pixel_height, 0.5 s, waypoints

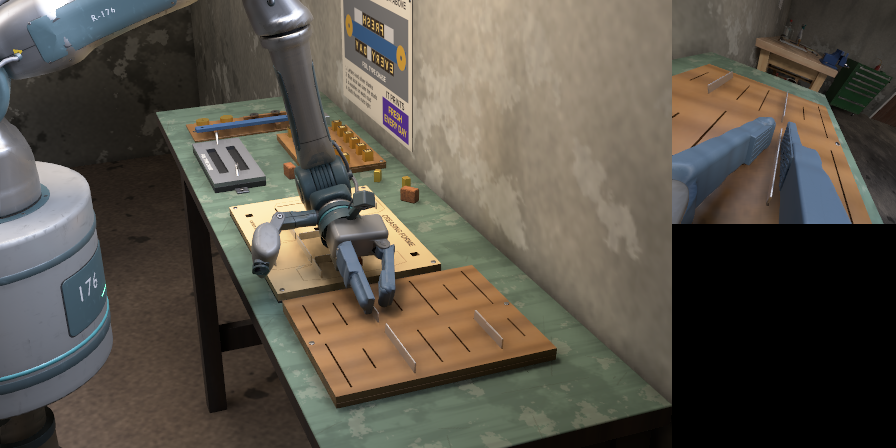R 28 628 1105, 27 34 -90, -95 -6 -31, 13. Base. Camera 651, -1 42 91, 100 3 0

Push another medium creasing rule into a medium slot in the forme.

R371301020500500500500 B500500500
